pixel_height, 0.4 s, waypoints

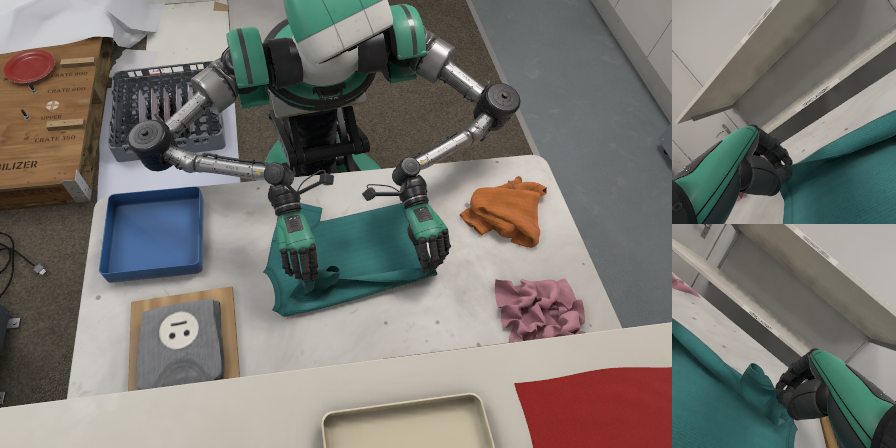R -40 1016 515, 14 88 -45, 25 -47 -84, 0, tips 15 47 122, 20 58 126, 3 55 125, -12 51 122, -28 53 109. L 223 1044 548, 16 81 -56, -23 59 78, 0, tips 16 -47 122, 21 -59 126, 4 -54 125, -12 -52 122, -28 -53 109. Base. Camera 1093, 1 85 53, 100 -2 0

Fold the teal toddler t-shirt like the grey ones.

R306268052494500499500t504522488i500480492m501493496r500500500l500500500 L422263040498500499500t503477488i499519492m501506497r500500500l500500500 B500500500
